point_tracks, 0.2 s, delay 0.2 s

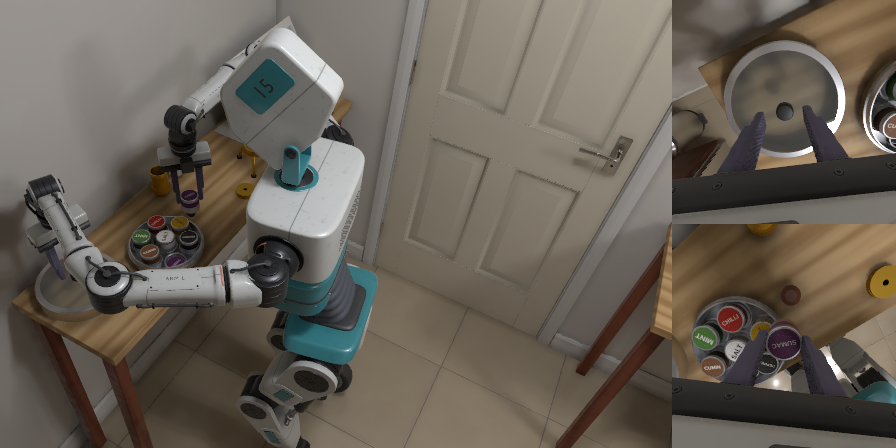R -405 -78 1664, -9 69 72, 94 -19 29, 49. L -660 107 1509, -8 70 71, 67 -49 55, 54. Base. Camera 1305, 9 -69 -72
0: (184.3, 161.9, 1.577)
1: (175.8, 197.1, 1.654)
2: (200.9, 192.7, 1.674)
10: (59.8, 233.1, 1.424)
11: (84.9, 258.1, 1.530)
12: (57.9, 273.7, 1.489)
base: (0.000, 0.000, 0.000)

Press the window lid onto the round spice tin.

0: (171.5, 185.6, 1.516)
1: (165.1, 222.1, 1.590)
2: (187.4, 215.5, 1.614)
10: (59.9, 233.0, 1.423)
11: (85.0, 258.1, 1.529)
12: (58.0, 273.7, 1.489)
